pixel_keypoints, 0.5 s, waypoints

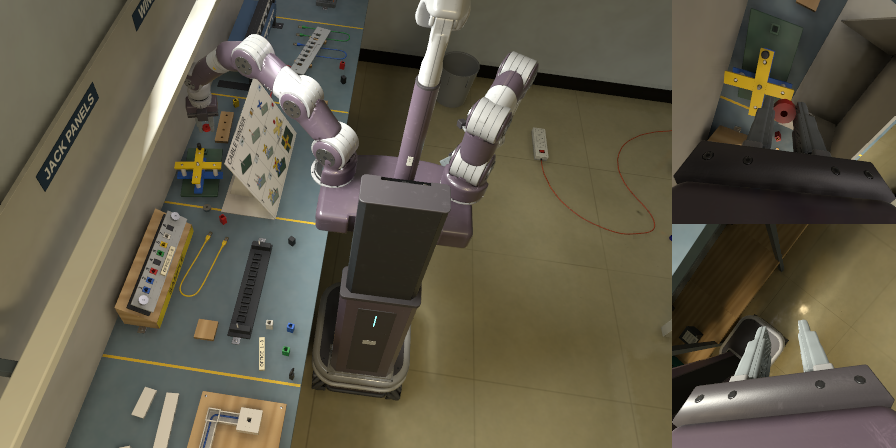R 383 -216 1839, -38 18 91, 76 -50 41, 36. L -426 -320 1784, -7 50 86, 99 -9 13, 26. Base. Camera 1553, 6 -57 -82

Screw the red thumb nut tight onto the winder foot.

R632388500 L355360537366396532355397532
